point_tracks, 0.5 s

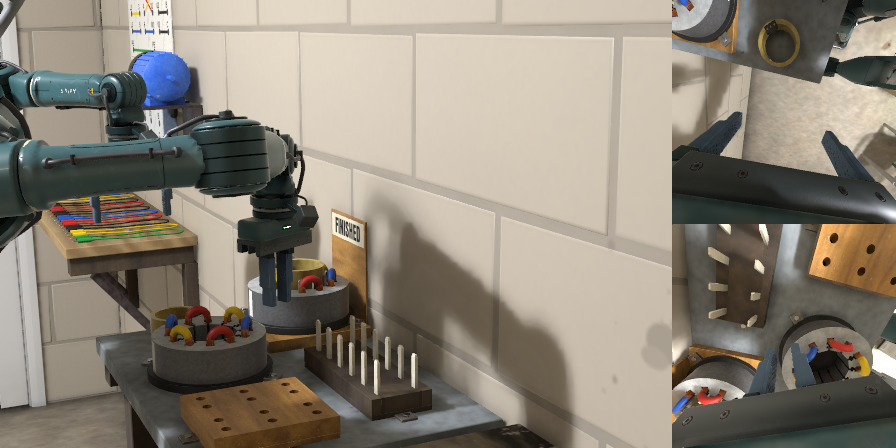R -88 106 1488, 2 98 20, -64 16 -75, 21. L -351 -21 1736, 3 98 21, -92 11 -38, 110. Base. Camera 1367, -2 -98 -20
0: (273.5, 215.1, 1.464)
1: (285.3, 291.7, 1.503)
2: (266.2, 297.7, 1.472)
10: (126.3, 141.9, 1.710)
11: (93.5, 215.0, 1.711)
12: (168.4, 207.0, 1.761)
base: (0.000, 0.000, 0.000)

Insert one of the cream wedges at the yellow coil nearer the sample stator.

0: (286.2, 217.9, 1.466)
1: (293.6, 293.7, 1.509)
2: (283.8, 301.1, 1.471)
10: (126.3, 142.0, 1.711)
11: (93.4, 215.1, 1.711)
12: (168.3, 207.1, 1.761)
